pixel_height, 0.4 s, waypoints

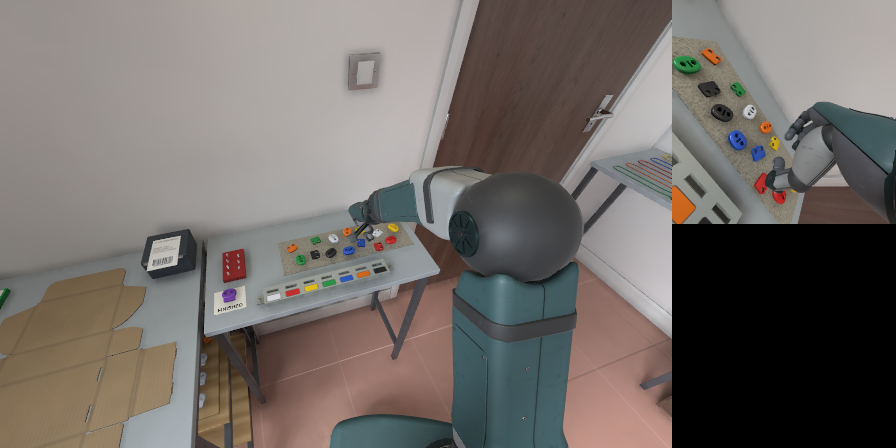R 79 589 581, 18 98 13, -44 -3 90, 19, tips 16 23 106, 17 71 108, 6 43 74. Base. Head 7 44. Camera 683, 0 69 72, 100 0 0

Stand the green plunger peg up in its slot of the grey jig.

R338251060499476494501t500500500i500500500m500501500 B500500500 E503500
